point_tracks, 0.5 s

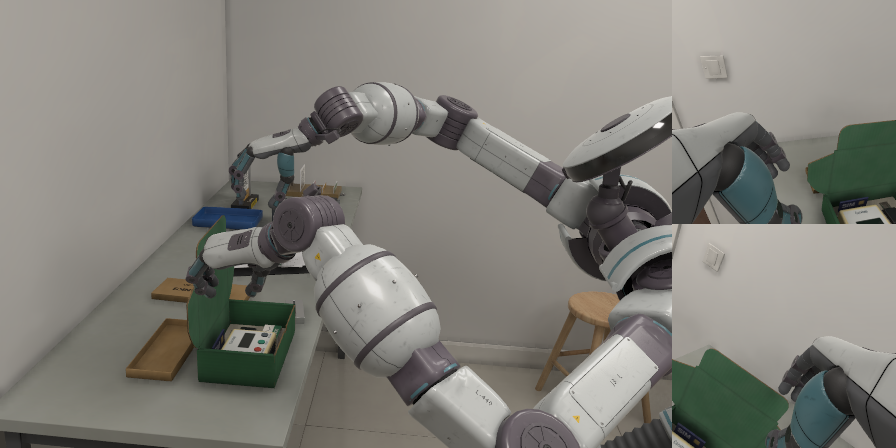R -170 -61 1482, -29 91 29, -96 -28 -8, 50, tips 21 22 153, 30 93 155, 6 93 154. L -183 107 1194, -14 64 76, 99 15 5, 48, tips 22 -23 153, 30 -92 155, 6 -92 154. Base. Camera 764, 3 -95 -32
0: (271.3, 142.4, 1.448)
1: (272.3, 199.4, 1.485)
2: (241.0, 190.2, 1.479)
3: (0.021, 0.022, 0.153)
4: (0.030, 0.093, 0.155)
5: (0.006, 0.093, 0.154)
10: (231.9, 241.7, 1.103)
11: (249.7, 287.1, 1.196)
12: (211.0, 281.5, 1.192)
13: (0.022, -0.023, 0.153)
14: (0.030, -0.092, 0.155)
15: (0.006, -0.092, 0.154)
base: (0.000, 0.000, 0.000)

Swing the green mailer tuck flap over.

0: (271.6, 142.7, 1.446)
1: (270.5, 199.0, 1.484)
2: (242.9, 190.8, 1.479)
3: (0.021, 0.028, 0.153)
4: (0.030, 0.089, 0.155)
5: (0.006, 0.090, 0.154)
10: (195.3, 262.4, 1.144)
11: (212.5, 293.5, 1.250)
12: (180.7, 287.0, 1.246)
13: (0.022, -0.027, 0.153)
14: (0.030, -0.089, 0.154)
15: (0.006, -0.089, 0.154)
